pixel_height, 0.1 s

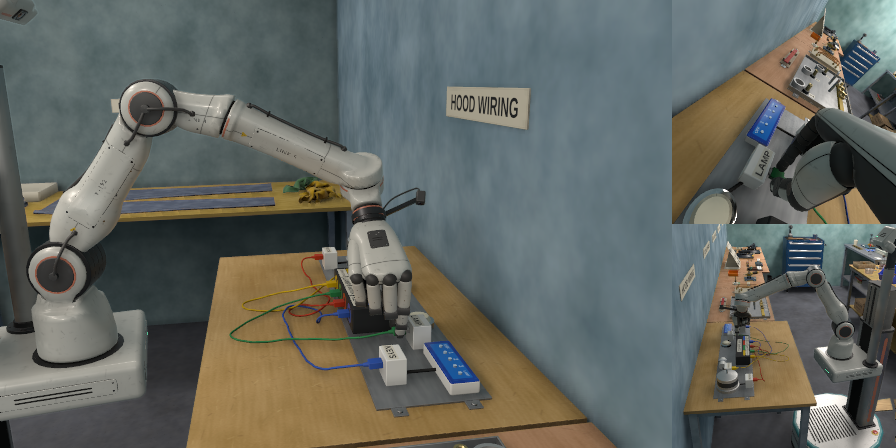R 106 439 980, 9 99 4, 11 3 -99, 2, tips 21 50 177, 23 82 179, 9 64 89, -15 60 80, -31 59 73. Base. Camera 483, 0 24 97, 100 2 0

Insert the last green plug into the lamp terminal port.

R398322044500500500498t503520494i503482494m500500500r500500500l501499501
